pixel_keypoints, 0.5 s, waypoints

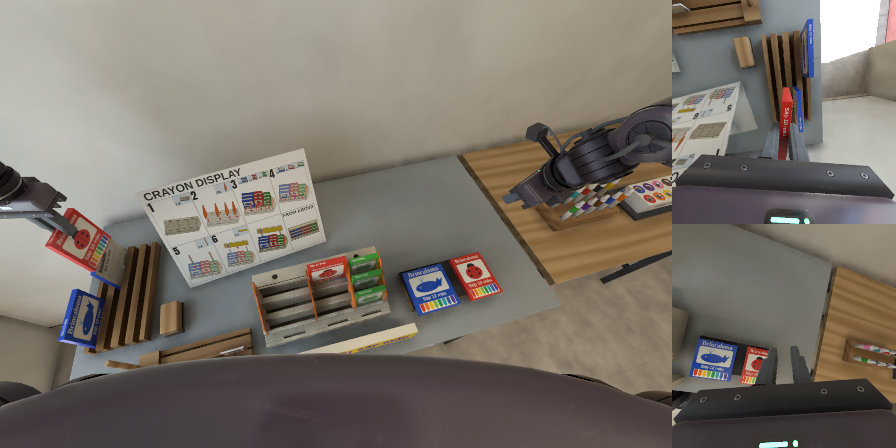R 398 -65 615, 0 17 99, 82 -56 10, 18. L -575 11 578, -1 55 83, -100 3 -4, 12. Base. Head 0 57. Camera 774, 0 -54 -84

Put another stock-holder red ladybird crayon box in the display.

R717428502 L268455458303512466310517457 B500500500
